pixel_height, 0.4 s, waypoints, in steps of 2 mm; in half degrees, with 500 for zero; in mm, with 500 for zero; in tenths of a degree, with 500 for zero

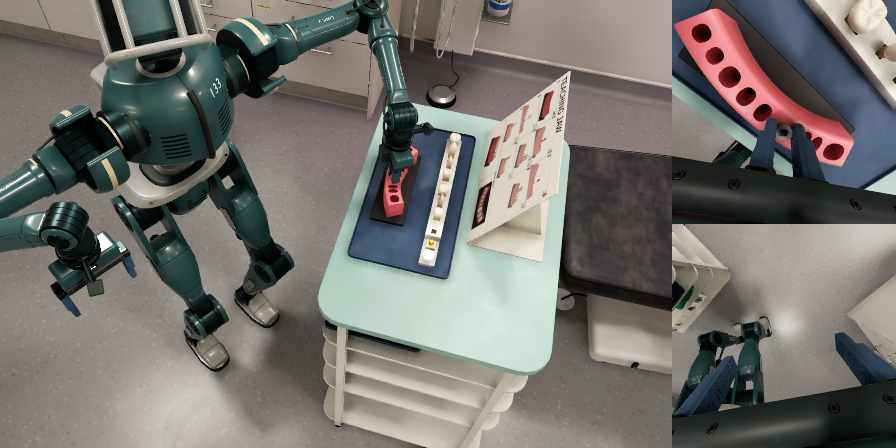R -425 1010 570, 0 100 0, -72 0 -69, 110. L 167 1222 1037, 0 100 0, 25 0 -97, 17. Base. Camera 2122, 1 81 58, 100 -1 0

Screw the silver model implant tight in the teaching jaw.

R102289556 L393175450499602500483 B500500500
